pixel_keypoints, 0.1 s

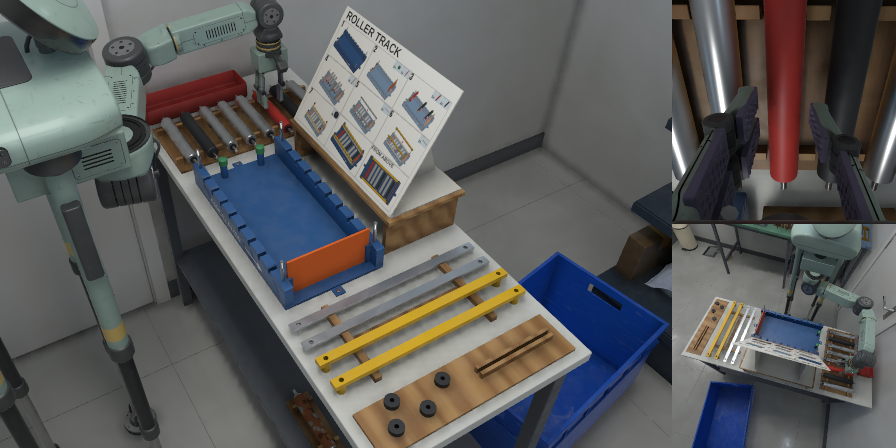R -175 -344 1832, -2 74 68, 85 -34 39, 39. Base. Camera 1076, 1 -73 -68

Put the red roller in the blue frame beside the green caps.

R433251500425315501444306501 B500500500
